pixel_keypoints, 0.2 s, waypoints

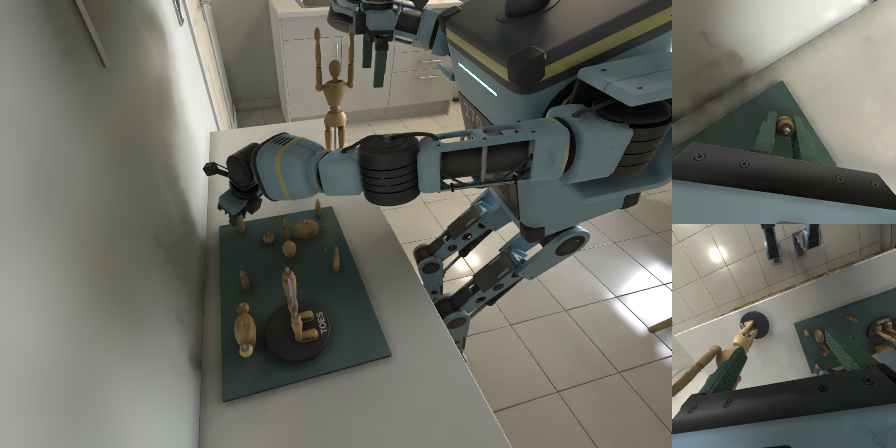R 81 -340 729, 0 72 69, 13 69 -72, 110. L -253 -17 841, -36 52 78, 50 -60 63, 21. Base. Camera 629, 0 -72 -69

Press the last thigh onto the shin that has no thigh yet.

R540177500 L405431458402472456396479471 B500500500
